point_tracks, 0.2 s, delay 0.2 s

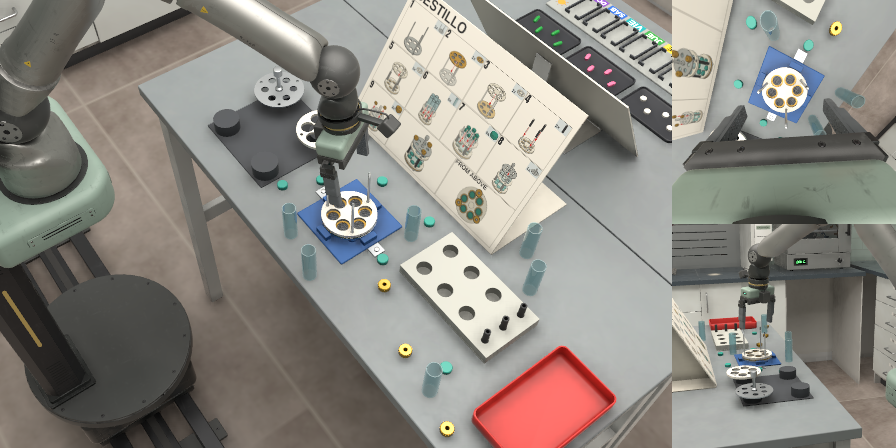R 23 -86 1317, 11 62 78, -40 74 -54, 110. Base. Camera 2004, 0 -59 -81
0: (340.6, 121.4, 1.224)
1: (362.7, 145.9, 1.352)
2: (333.0, 200.2, 1.283)
base: (0.000, 0.000, 0.000)

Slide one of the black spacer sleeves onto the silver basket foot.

0: (340.6, 121.5, 1.224)
1: (362.7, 145.9, 1.352)
2: (333.0, 200.2, 1.283)
base: (0.000, -0.035, 0.000)
